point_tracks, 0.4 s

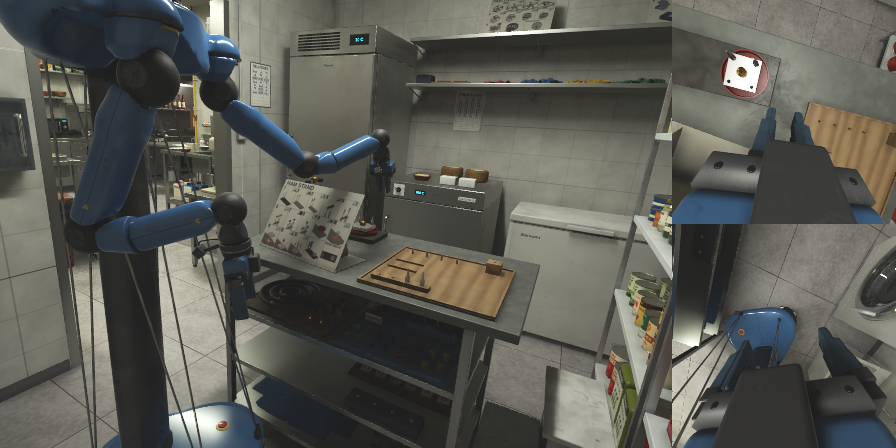R -208 183 887, 10 96 26, 5 25 -97, 94. L 201 -147 1599, 14 80 58, 89 15 -43, 24. Base. Camera 1383, 5 -96 -26
0: (236.3, 253.4, 0.856)
1: (249.0, 291.7, 0.942)
2: (240.2, 314.2, 0.832)
10: (381.0, 162.1, 1.529)
11: (388.2, 188.4, 1.589)
12: (378.2, 187.2, 1.608)
base: (0.000, 0.000, 0.000)

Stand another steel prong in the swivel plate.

0: (236.2, 253.5, 0.855)
1: (248.9, 291.8, 0.941)
2: (240.0, 314.4, 0.831)
10: (384.4, 165.5, 1.448)
11: (394.5, 193.9, 1.495)
12: (383.9, 191.9, 1.527)
